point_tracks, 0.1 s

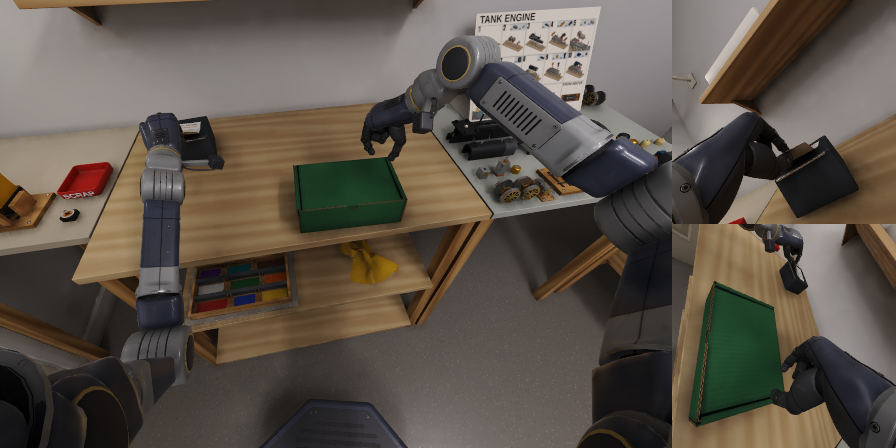R 99 -156 605, 8 51 86, -90 -34 28, 17, tips 15 24 125, 16 69 125, 6 43 74, -10 40 66, -21 39 60. L -392 -226 692, -27 -22 94, 19 94 28, 0, tips 15 -43 123, 16 -53 125, 7 -44 65, -10 -40 58, -21 -40 53. Base. Camera 1313, 0 -64 -77
0: (384.6, 103.3, 0.502)
1: (388.4, 154.0, 0.600)
2: (372.5, 149.4, 0.610)
3: (0.015, 0.024, 0.125)
4: (0.016, 0.069, 0.125)
5: (0.006, 0.043, 0.074)
6: (-0.010, 0.040, 0.066)
7: (-0.021, 0.039, 0.060)
10: (163.6, 128.1, 0.580)
11: (179.7, 136.9, 0.695)
12: (177.0, 128.6, 0.689)
13: (0.015, -0.043, 0.123)
14: (0.016, -0.053, 0.125)
15: (0.007, -0.044, 0.065)
16: (-0.010, -0.040, 0.058)
17: (-0.021, -0.040, 0.053)
base: (0.000, 0.000, 0.000)

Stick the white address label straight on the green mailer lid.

0: (384.9, 103.3, 0.502)
1: (388.6, 154.0, 0.600)
2: (372.6, 149.4, 0.610)
3: (0.015, 0.024, 0.124)
4: (0.015, 0.069, 0.125)
7: (-0.022, 0.039, 0.059)
10: (157.1, 115.6, 0.560)
11: (174.8, 126.7, 0.675)
12: (171.9, 118.0, 0.670)
13: (0.016, -0.049, 0.121)
14: (0.018, -0.044, 0.121)
15: (0.007, -0.045, 0.063)
16: (-0.010, -0.041, 0.057)
17: (-0.021, -0.041, 0.052)
